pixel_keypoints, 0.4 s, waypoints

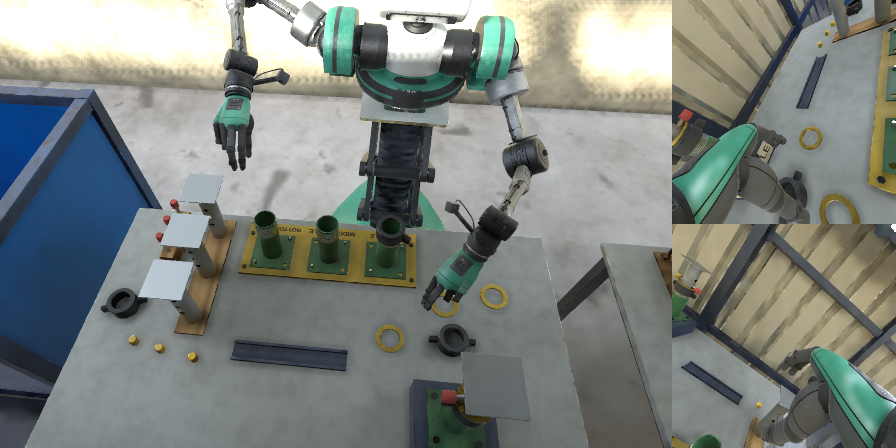R -214 -152 956, -1 90 44, -4 44 -90, 79, tips 15 0 124, 24 93 125, 6 94 126, -10 40 66, -21 39 59. L 254 158 998, 0 58 82, 75 -54 38, 94, tips 15 9 124, 23 -99 126, 6 -102 125, -10 -40 66, -21 -39 59. Base. Camera 1074, -1 -58 -81

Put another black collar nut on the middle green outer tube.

R403321500412393497402409503t500500500i499499500m500500500r500500500l500500499 L630632550624631553611694536t500499500i500496498m500500500r500500500l500499500 B500500500
